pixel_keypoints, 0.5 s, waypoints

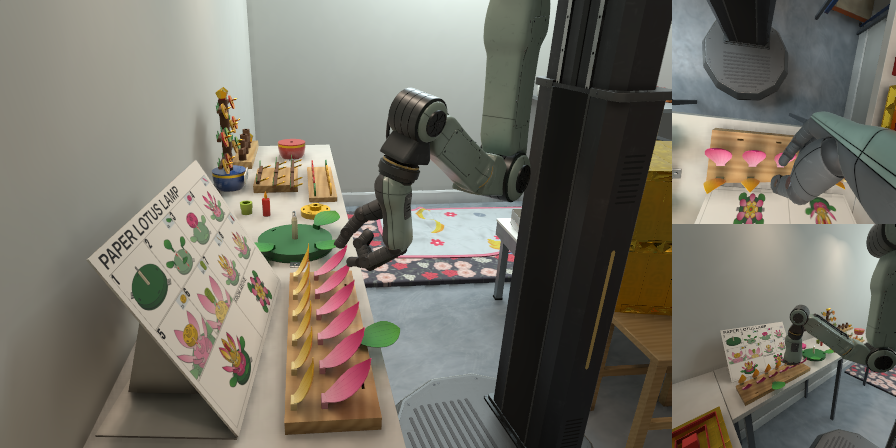R 23 47 874, -75 47 47, 51 86 -4, 7, tips 19 37 149, 21 75 150, 8 52 90, -13 49 80. Base. Camera 517, 0 -92 -38

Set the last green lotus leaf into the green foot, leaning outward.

R643575418567609399577633407t500500501i500500500m500500500r500500500 B500500500
